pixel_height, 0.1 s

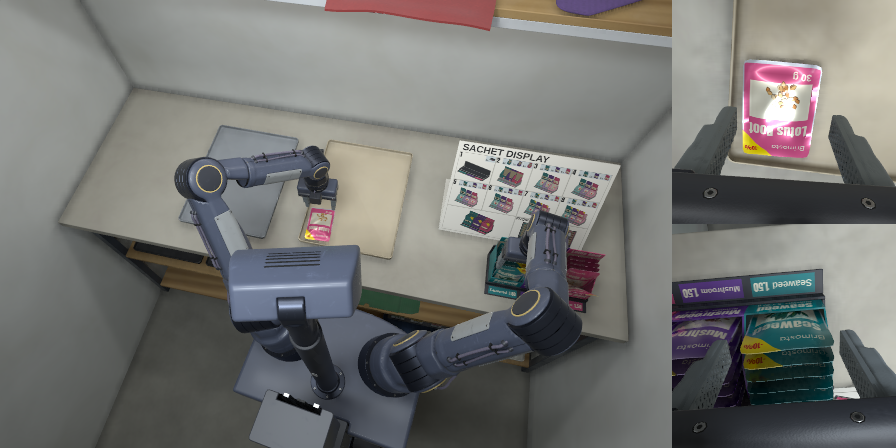R 426 1161 444, -1 100 -3, -98 0 22, 82. L -109 1212 681, 0 100 0, 98 0 -17, 70. Base. Camera 1305, -5 89 45, 100 5 0

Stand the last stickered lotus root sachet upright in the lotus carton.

R520261177500500500500 L320201092500500500523 B500500500
